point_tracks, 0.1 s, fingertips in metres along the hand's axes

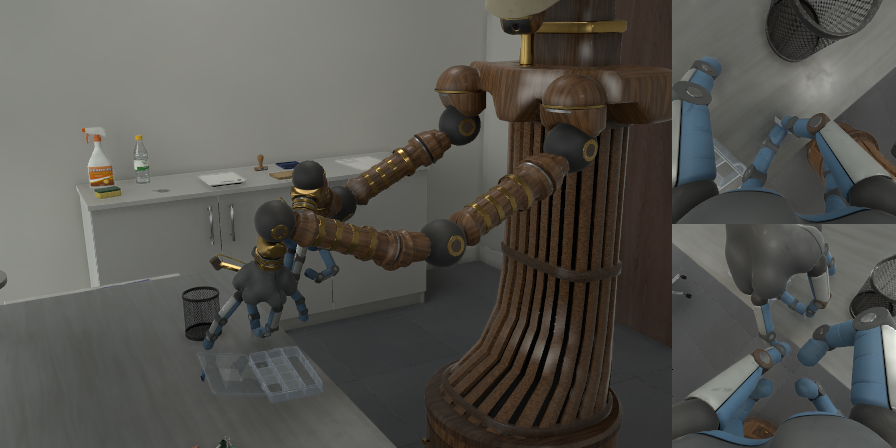R -98 136 1607, -12 88 -46, -32 40 86, 15, tips 0 0 179, 35 0 132, 0 34 132, -35 0 132. L -168 226 1552, -18 82 54, -54 -54 65, 0, tips 0 8 177, 116 0 177, 0 -7 175, -116 0 177. Camera 667, -3 -96 -27
0: (298.6, 236.0, 1.662)
1: (293.2, 281.2, 1.592)
2: (289.0, 286.3, 1.622)
3 thumb: (0.000, 0.000, 0.179)
4 index: (0.035, 0.000, 0.132)
5 middle: (0.000, 0.034, 0.132)
6 ring: (-0.035, 0.000, 0.132)
10: (263.8, 284.8, 1.487)
11: (254.9, 325.0, 1.558)
12: (259.2, 330.9, 1.545)
13 thumb: (0.000, 0.008, 0.177)
14 index: (0.116, 0.000, 0.177)
15 middle: (0.000, -0.007, 0.175)
16 ring: (-0.116, 0.000, 0.177)

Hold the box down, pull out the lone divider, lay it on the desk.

0: (298.7, 236.2, 1.662)
1: (293.5, 281.6, 1.593)
2: (289.3, 286.6, 1.622)
3 thumb: (0.000, 0.000, 0.178)
10: (263.9, 289.4, 1.490)
11: (254.9, 329.3, 1.562)
12: (259.2, 335.2, 1.549)
13 thumb: (-0.001, -0.019, 0.156)
14 index: (0.115, 0.000, 0.177)
15 middle: (0.003, 0.029, 0.144)
